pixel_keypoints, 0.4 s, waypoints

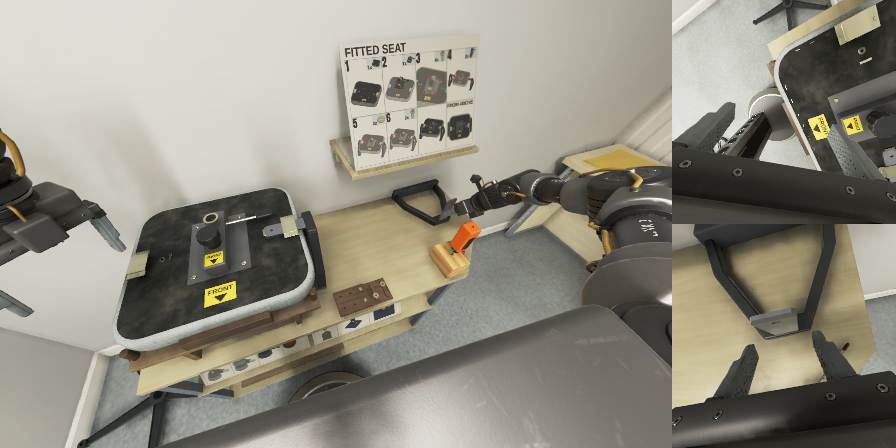R 468 -49 889, -18 20 96, 94 -27 23, 65. L -388 71 331, -9 74 66, 33 -61 72, 110. Base. Head -15 50. Camera 751, 0 -64 -77

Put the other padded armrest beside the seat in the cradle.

R627474575597489567615481565 L167473504284526502180627503 B500500500
